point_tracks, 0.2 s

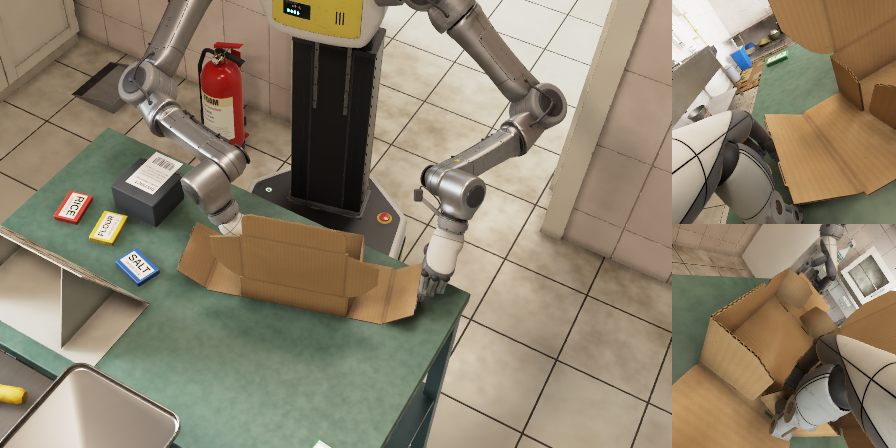R -183 96 1905, -13 79 60, 97 22 -8, 0, tips 19 44 122, 20 59 124, 7 49 65, -11 47 60. L 188 133 1915, -18 62 76, 21 -73 65, 32, tips 13 -17 134, 16 -84 135, 7 -47 81, -11 -43 72. Base. Camera 2362, 5 -66 -75
0: (254.3, 223.4, 1.833)
1: (245.7, 266.5, 1.905)
2: (254.7, 268.5, 1.904)
3: (0.019, 0.044, 0.122)
4: (0.020, 0.059, 0.124)
5: (0.007, 0.049, 0.065)
6: (-0.011, 0.047, 0.060)
10: (436.6, 251.5, 1.823)
11: (423.4, 275.2, 1.931)
12: (419.9, 293.9, 1.898)
13: (0.013, -0.017, 0.134)
14: (0.016, -0.084, 0.135)
15: (0.007, -0.047, 0.081)
16: (-0.011, -0.043, 0.072)
base: (0.000, 0.000, 0.000)

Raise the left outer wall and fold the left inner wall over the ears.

0: (253.9, 225.6, 1.836)
1: (245.7, 268.1, 1.910)
2: (254.7, 270.1, 1.908)
3: (0.022, 0.067, 0.110)
4: (0.023, 0.040, 0.111)
5: (0.007, 0.048, 0.068)
10: (420.1, 247.9, 1.826)
11: (407.2, 271.6, 1.935)
12: (403.4, 290.2, 1.901)
13: (0.013, -0.018, 0.134)
14: (0.017, -0.084, 0.135)
